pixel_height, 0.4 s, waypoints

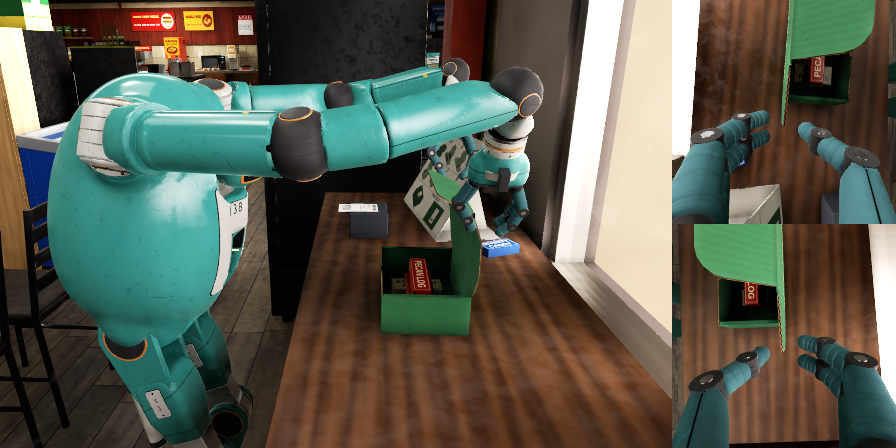R 245 280 828, 1 92 39, 100 2 -6, 29, tips 0 -24 146, 12 22 146, -12 22 146. L 270 280 1205, -3 92 -39, -100 -2 5, 30, tips 0 24 146, 12 -23 147, -12 -23 147. Base. Camera 527, 0 32 95, 100 1 0

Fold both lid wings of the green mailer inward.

R478236221500508499490t500505500i500495500m500495500 L452183219500500500488t500494500i500507500m500505500 B500500500
